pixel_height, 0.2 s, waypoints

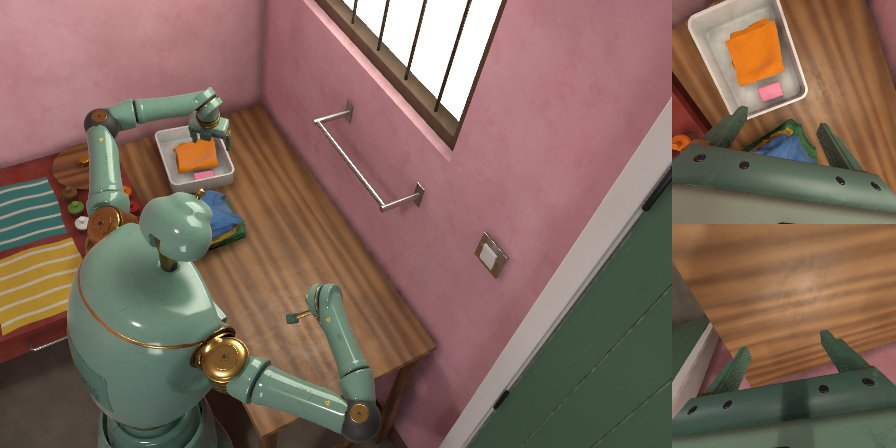R 141 1489 883, 6 95 29, -55 -21 81, 97. L -222 1450 1477, 2 97 23, 98 3 -19, 97. Base. Camera 1672, 9 77 63, 99 -12 0

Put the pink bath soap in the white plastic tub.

R322320183500499499500 L216137262496530502500 B500500500
